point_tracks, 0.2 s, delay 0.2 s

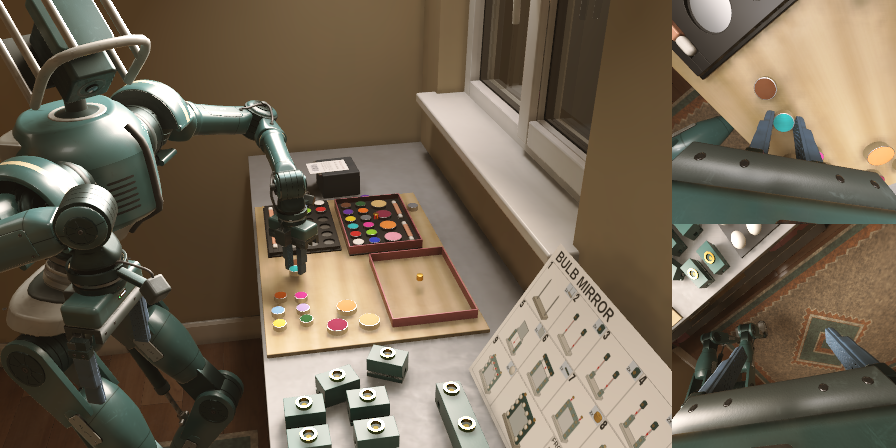R -275 175 870, 3 88 48, -21 47 -86, 110. L -94 98 1584, 3 88 48, 78 28 -56, 28. Base. Camera 878, -3 -88 -48
0: (100.5, 281.7, 0.812)
1: (142.2, 329.8, 0.925)
2: (92.5, 395.7, 0.814)
10: (291.4, 219.5, 1.527)
11: (302.3, 268.2, 1.571)
12: (286.9, 261.9, 1.598)
base: (0.000, 0.000, 0.000)

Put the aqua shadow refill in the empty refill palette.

10: (295.2, 202.6, 1.548)
11: (305.4, 250.9, 1.593)
12: (291.1, 245.3, 1.618)
